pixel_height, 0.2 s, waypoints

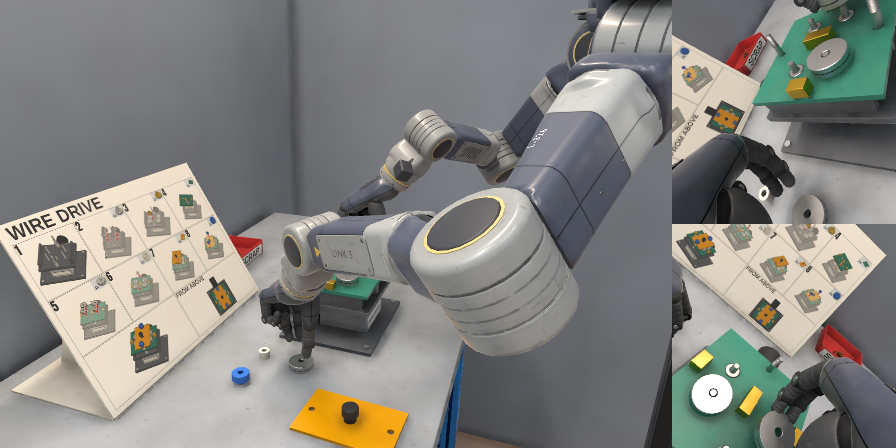R 46 348 874, 1 100 0, -96 1 27, 31, tips 15 23 124, 24 69 126, 6 68 125, -10 42 56, -22 42 51. L -57 436 698, 0 100 0, 41 0 -91, 38, tips 16 -21 124, 24 -74 126, 7 -73 125, -10 -40 66, -21 -39 60. Base. Camera 486, 0 33 94, 100 0 0

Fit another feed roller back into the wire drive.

R360247137500499500485t502522494i498488497m499491497r500500501l501499500 L299339051500500500499t500500500i500500500m500500500r500500500l500500500 B500500500
